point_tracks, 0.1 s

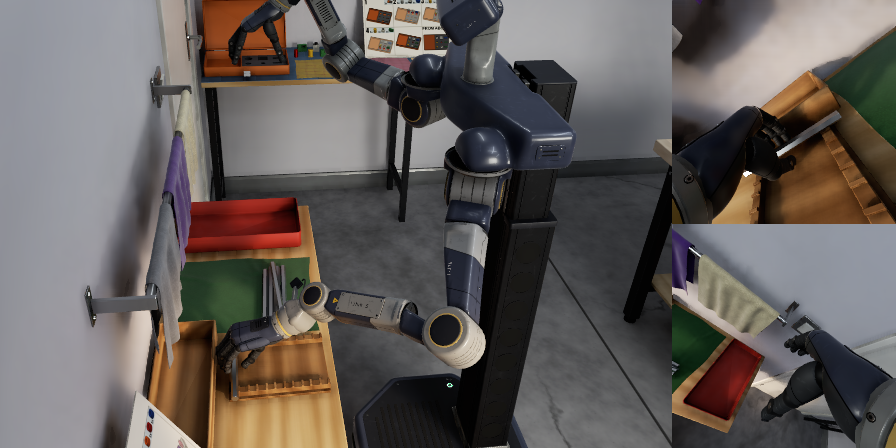R -194 -412 1678, -1 84 54, -99 5 -11, 96, tips 15 -12 123, 21 106 124, 4 106 125, -13 107 122, -28 104 102. L -212 292 1438, -35 81 46, 92 23 30, 24, tips 15 -27 124, 21 -66 126, 4 -66 125, -12 -67 121, -28 -69 109. Base. Camera 1057, 1 -84 -54
0: (254.7, 8.7, 1.613)
1: (280.6, 56.9, 1.684)
2: (233.7, 58.2, 1.672)
3: (0.015, -0.012, 0.123)
4: (0.021, 0.106, 0.124)
5: (0.004, 0.106, 0.125)
6: (-0.013, 0.107, 0.122)
7: (-0.028, 0.104, 0.102)
10: (252.2, 318.0, 1.382)
11: (245.4, 361.7, 1.445)
12: (225.6, 358.2, 1.431)
13: (0.015, -0.027, 0.124)
14: (0.021, -0.066, 0.126)
15: (0.004, -0.066, 0.125)
16: (-0.012, -0.067, 0.121)
17: (-0.028, -0.069, 0.109)
base: (0.000, 0.000, 0.000)

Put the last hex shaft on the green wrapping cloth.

0: (254.8, 8.7, 1.613)
1: (280.6, 56.9, 1.684)
2: (233.8, 58.1, 1.672)
10: (252.0, 318.2, 1.382)
11: (244.7, 361.7, 1.444)
12: (225.9, 358.5, 1.432)
13: (0.015, -0.030, 0.124)
14: (0.021, -0.063, 0.126)
15: (0.004, -0.064, 0.125)
16: (-0.012, -0.065, 0.121)
17: (-0.028, -0.066, 0.109)
